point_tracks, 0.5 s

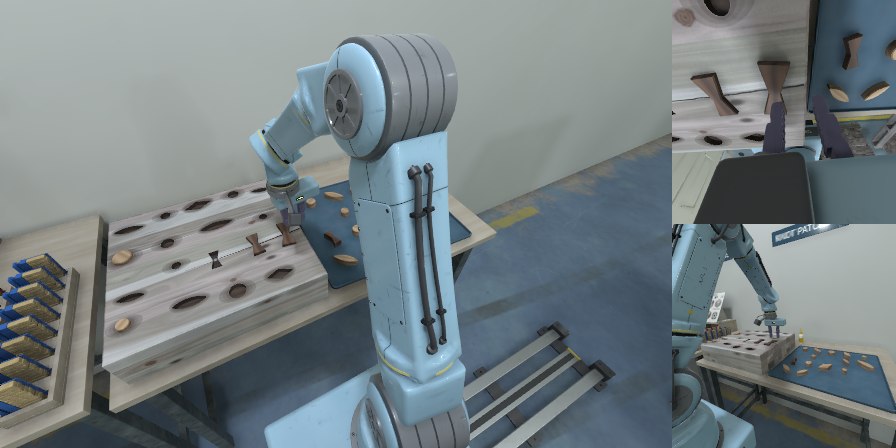R -112 -11 695, 0 70 71, 84 -39 39, 29. Base. Camera 629, 0 -71 -71
0: (280.8, 176.9, 0.610)
1: (278.0, 222.5, 0.686)
2: (296.6, 214.5, 0.705)
base: (0.000, 0.000, 0.000)

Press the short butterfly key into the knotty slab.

0: (318.8, 178.0, 0.661)
1: (312.5, 220.7, 0.736)
2: (328.1, 212.5, 0.757)
